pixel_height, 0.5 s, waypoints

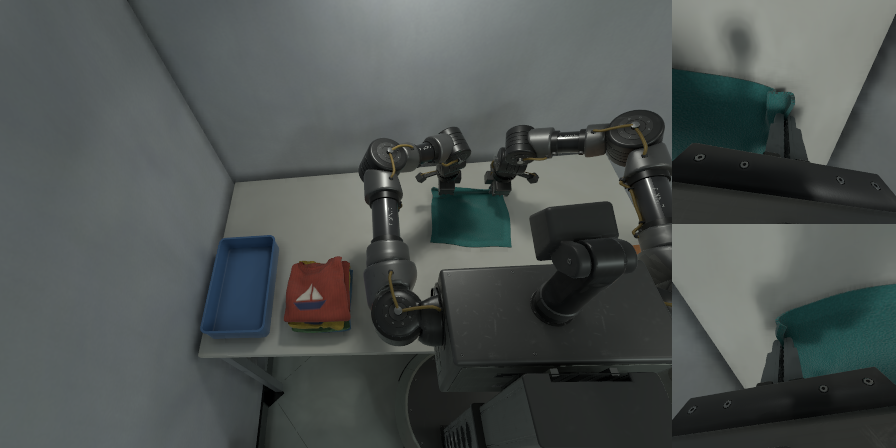R 388 1038 782, 1 97 26, -11 26 -96, 3. L 229 1038 804, 5 97 25, 11 -25 96, 3. Base. Camera 1074, -12 83 55, 99 14 0

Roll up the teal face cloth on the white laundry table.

R493194038536498500502 L443194037535501492502 B500500500
